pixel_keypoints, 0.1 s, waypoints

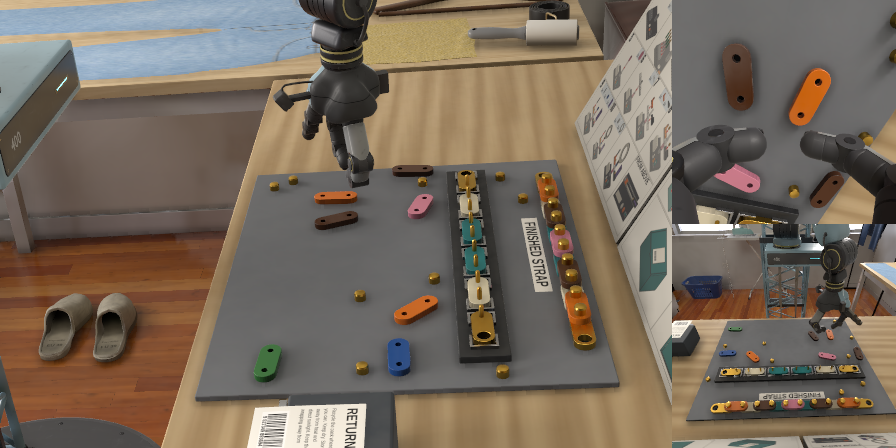R 20 -77 1614, 6 85 53, -26 -50 83, 26, tips 0 -26 157, 30 125 157, 0 23 161, -30 125 157. Camera 1512, -9 -88 -47

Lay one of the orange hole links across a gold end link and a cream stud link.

R499311507507432506501408508t500500500i500500500m500500500r500500500
